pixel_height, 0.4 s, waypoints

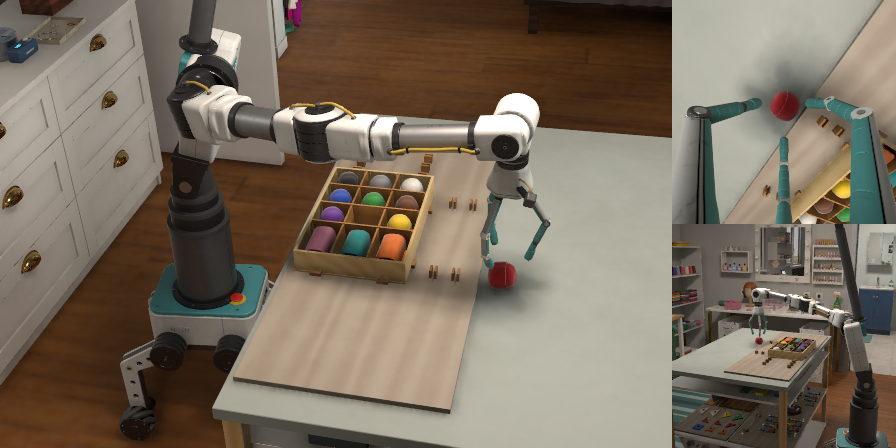R 281 1077 1475, -1 100 0, -97 -1 23, 75, tips 0 -45 199, 38 22 200, -38 22 200. Base. Camera 1158, -2 56 83, 100 4 0

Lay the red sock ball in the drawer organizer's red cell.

R502272032500501498501t500500501i500500500m500500500 B500500500
